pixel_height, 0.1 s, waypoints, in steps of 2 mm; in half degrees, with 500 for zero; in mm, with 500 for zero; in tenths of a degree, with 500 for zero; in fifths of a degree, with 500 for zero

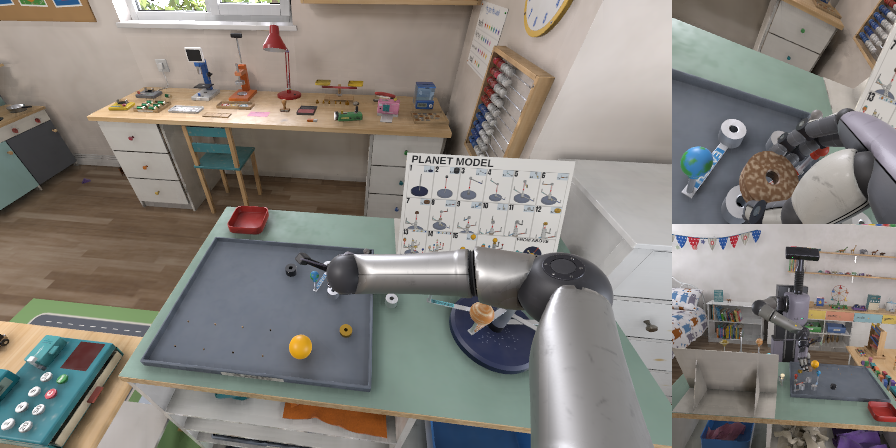R 2 556 451, -32 93 19, 51 0 86, 37, tips 12 13 104, 20 62 105, 5 62 105, -9 34 51. Base. Head -8 41. Camera 1438, 0 66 76, 100 0 0

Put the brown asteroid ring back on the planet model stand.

R380262479500477500486t502521496i499489497m500490497r500500499 B501500500
